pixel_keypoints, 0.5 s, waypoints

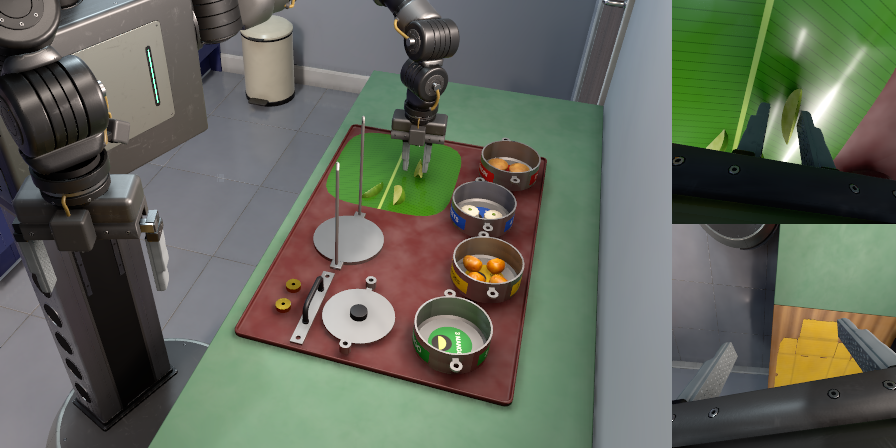R -247 57 715, 0 77 64, 100 -1 2, 110. L 172 -128 1454, -1 77 64, 98 14 -16, 31. Base. Camera 867, 1 -77 -64

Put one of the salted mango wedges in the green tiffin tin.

R242444500 L587339499594413499569408499
